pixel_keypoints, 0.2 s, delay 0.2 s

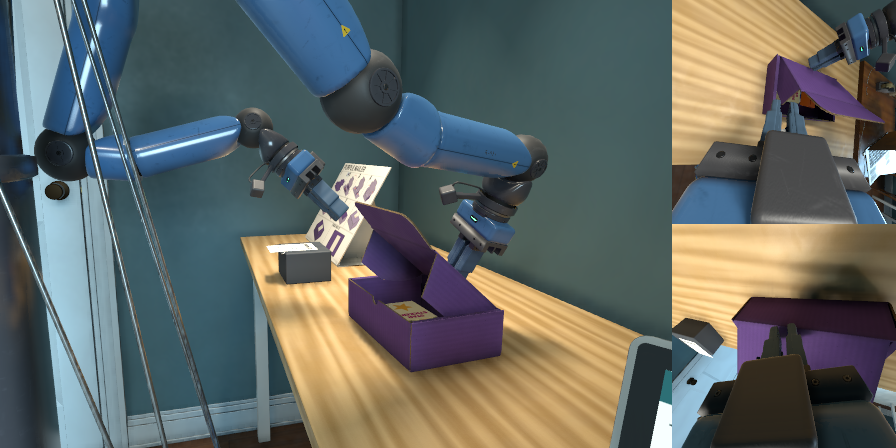R 208 87 799, -37 84 39, 33 51 -80, 12. L 4 -25 860, 72 70 1, 26 -25 -93, 12. Base. Camera 309, 0 -99 -16

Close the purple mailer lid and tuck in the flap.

R650488500611565503621584497 L469373523503440489498453487 B500500500
